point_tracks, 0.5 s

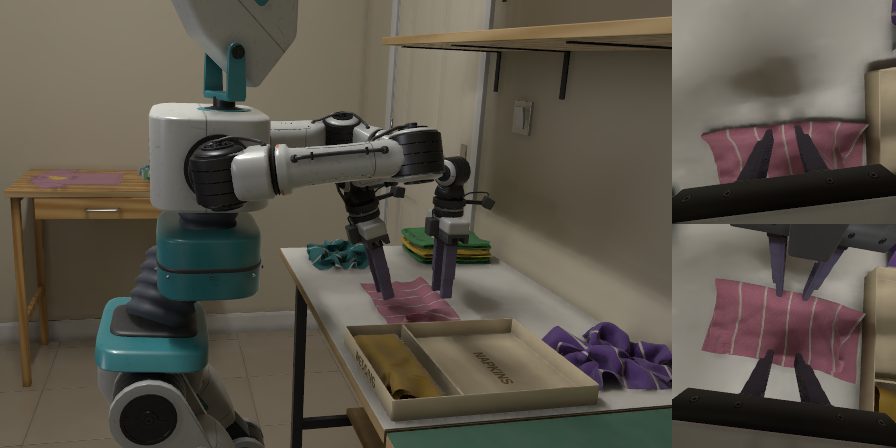R 103 140 1456, 25 92 29, 22 23 -95, 39. L 230 141 1486, -5 97 23, 22 24 -95, 40. Base. Camera 513, 5 -97 -23
0: (369.8, 236.8, 1.422)
1: (379.5, 284.0, 1.484)
2: (387.4, 292.9, 1.428)
10: (445.3, 234.5, 1.458)
11: (445.8, 292.4, 1.458)
12: (435.7, 283.4, 1.514)
base: (0.000, 0.000, 0.000)

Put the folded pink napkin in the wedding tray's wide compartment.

0: (368.7, 247.3, 1.425)
1: (378.5, 293.6, 1.488)
2: (386.3, 303.1, 1.432)
10: (446.2, 244.4, 1.463)
11: (446.8, 302.0, 1.463)
12: (436.7, 292.6, 1.519)
